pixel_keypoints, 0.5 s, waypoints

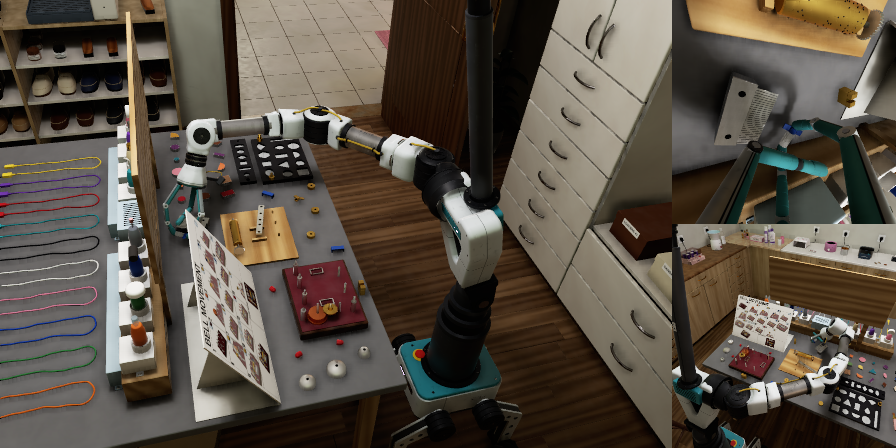R -445 26 1719, -23 95 20, -11 17 -98, 52, tips 0 53 154, 21 8 199, -20 8 199. Base. Camera 1228, 6 -74 -67

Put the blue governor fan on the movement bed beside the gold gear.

R374449476364498483371512500t500500500i487497497m513498497 B500500500
